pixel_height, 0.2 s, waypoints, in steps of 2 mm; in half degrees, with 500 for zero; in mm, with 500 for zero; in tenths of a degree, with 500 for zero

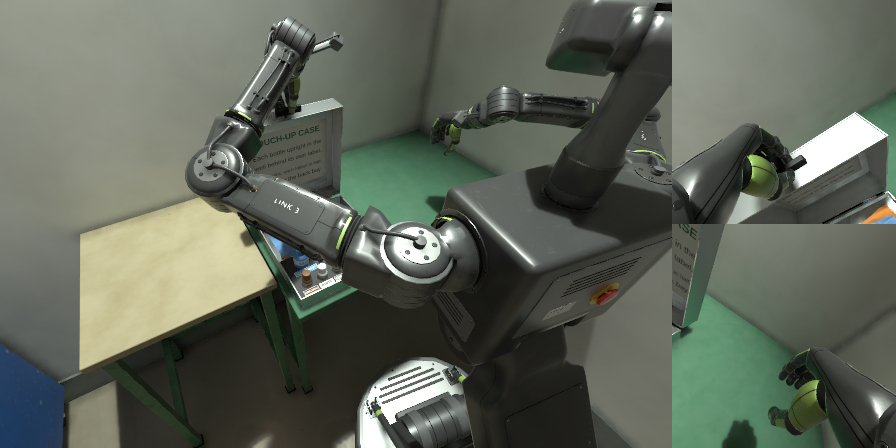R 307 473 851, -9 98 18, -43 -21 88, 40, tips 15 19 124, 21 74 126, 4 74 125, -13 75 122, -28 77 109. L -119 329 788, -1 99 16, 50 14 -85, 5, tips 16 -38 123, 22 -58 125, 4 -59 124, -12 -59 121, -28 -57 109. Base. Camera 1497, 0 68 73, 100 1 0

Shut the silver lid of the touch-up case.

R440144512500500500501t500500500i500500500m500500500r500500500l500500500 L291110583503500502495t501486495i499511496m500503499r500501500l500500500 B500500500
